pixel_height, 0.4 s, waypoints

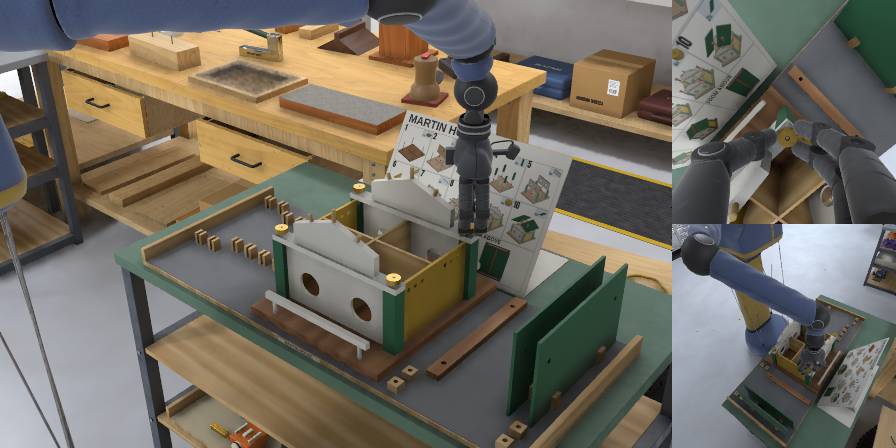R 233 770 1385, 1 100 -1, -4 -1 -100, 19, tips 0 -20 175, 15 21 177, -15 22 178. Base. Camera 968, -1 49 87, 100 3 0

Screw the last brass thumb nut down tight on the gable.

R468220197500469500481t500510497i500491498m500490497 B500500500
